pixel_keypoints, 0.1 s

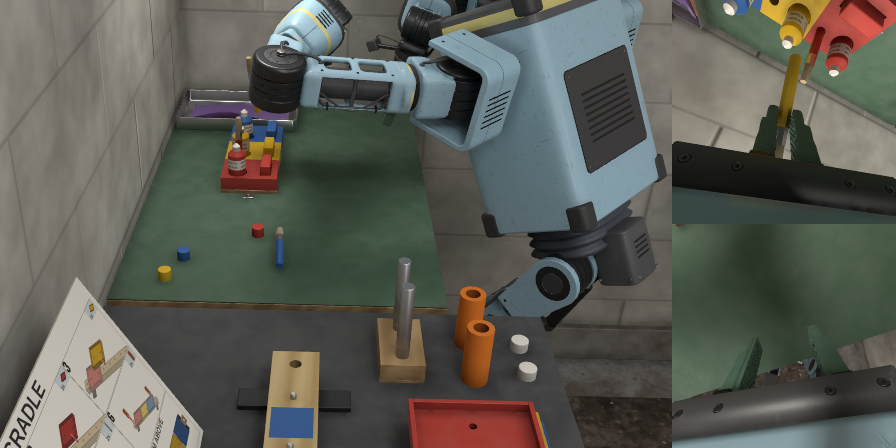R 118 -242 1921, -29 81 52, 15 -49 86, 54. L -168 -305 1851, -75 59 31, 20 64 -74, 15. Base. Camera 898, 3 -86 -50

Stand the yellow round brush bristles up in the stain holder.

R570262500 L461229515419284516418277511 B500500500
